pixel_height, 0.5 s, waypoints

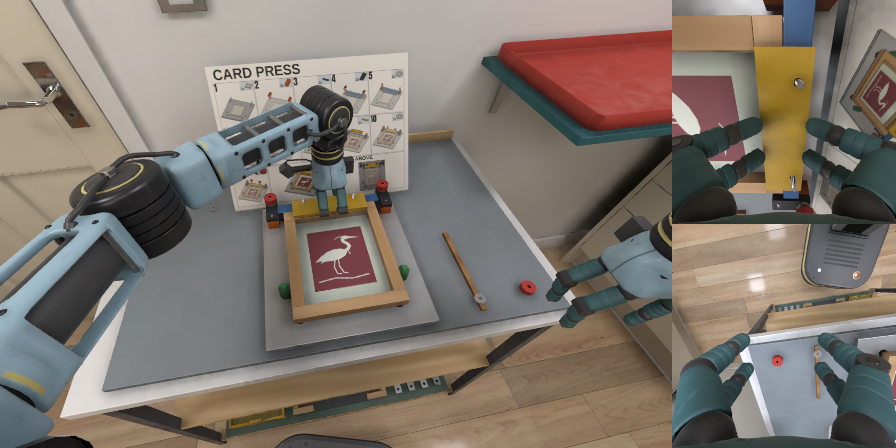R 348 382 175, -1 100 0, -100 -1 -4, 70, tips 19 -43 131, 19 43 131, -19 43 131, -19 -43 131. L -15 478 450, 1 100 -1, -17 1 99, 37, tips 19 27 111, 19 -27 111, -19 -26 111, -19 26 111. Base. Head 5 50. Camera 534, 0 77 64, 100 0 0

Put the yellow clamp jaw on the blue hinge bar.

R593305152500500500499t500500500i500500500m500500500r500500500 L323199076500510500501t500502501i500499499m500499501r500502501 B500500500
